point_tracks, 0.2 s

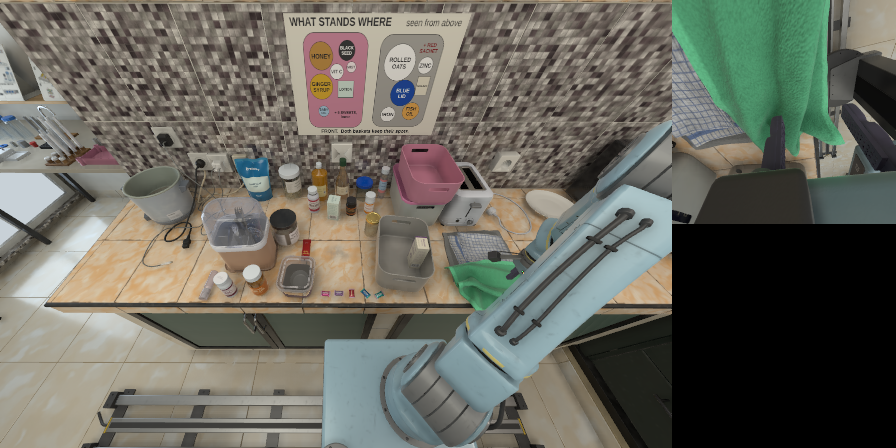R 523 160 666, 0 66 75, -1 75 -66, 58. Base. Head 0 49. Camera 1557, 0 -66 -75
0: (538.7, 254.4, 0.576)
1: (504.6, 265.6, 0.692)
2: (518.1, 289.3, 0.640)
base: (0.000, 0.000, 0.000)
head: (0.000, 0.849)

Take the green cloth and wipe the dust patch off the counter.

0: (537.2, 255.5, 0.580)
1: (503.6, 266.5, 0.696)
2: (517.0, 290.1, 0.644)
